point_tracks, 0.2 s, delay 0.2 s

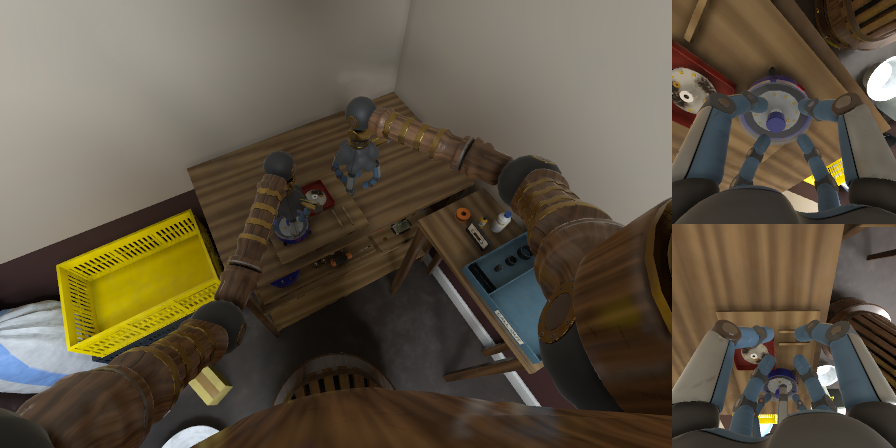R 64 -142 1047, 0 49 87, -30 83 -47, 47, tips 0 -34 179, 34 0 179, 0 33 179, -33 0 179. L -160 -5 1065, -5 51 86, 42 79 -44, 66, tips 0 41 179, 44 0 179, 0 -45 179, -43 0 179. Camera 1009, 0 -49 -87
0: (356.3, 155.7, 0.943)
1: (356.9, 172.5, 1.063)
2: (351.3, 188.0, 1.032)
3: (0.000, -0.034, 0.179)
4: (0.034, 0.000, 0.179)
5: (0.000, 0.033, 0.179)
6: (-0.033, 0.000, 0.179)
10: (284.4, 201.2, 0.962)
11: (292.2, 231.6, 1.046)
12: (283.1, 211.6, 1.084)
13: (0.000, 0.041, 0.179)
14: (0.044, 0.000, 0.179)
15: (0.000, -0.045, 0.179)
16: (-0.043, 0.000, 0.179)

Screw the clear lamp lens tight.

0: (356.2, 155.8, 0.942)
1: (356.9, 172.5, 1.062)
2: (351.3, 188.2, 1.031)
3: (0.000, -0.033, 0.179)
4: (0.035, 0.000, 0.179)
5: (0.000, 0.034, 0.179)
6: (-0.032, 0.000, 0.179)
10: (283.9, 199.4, 0.968)
11: (291.3, 224.5, 1.062)
12: (286.2, 213.4, 1.083)
13: (0.000, 0.020, 0.179)
14: (0.023, 0.000, 0.179)
15: (0.000, -0.025, 0.179)
16: (-0.022, 0.000, 0.179)
